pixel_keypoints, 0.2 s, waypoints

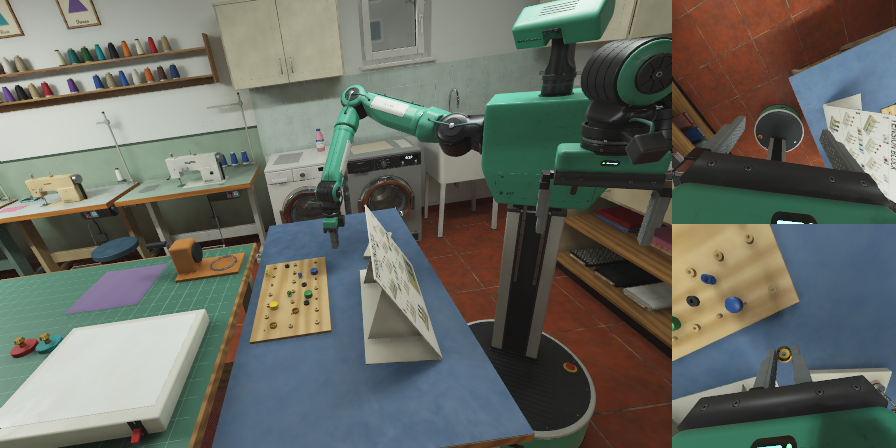R -2 73 1217, 11 89 44, 17 -46 87, 21. L 370 8 469, 13 89 44, -86 -12 50, 110. Base. Camera 1511, -12 -89 -44

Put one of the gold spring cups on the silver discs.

R512477506514522513515517498 L771385500699498500810516500 B500500500
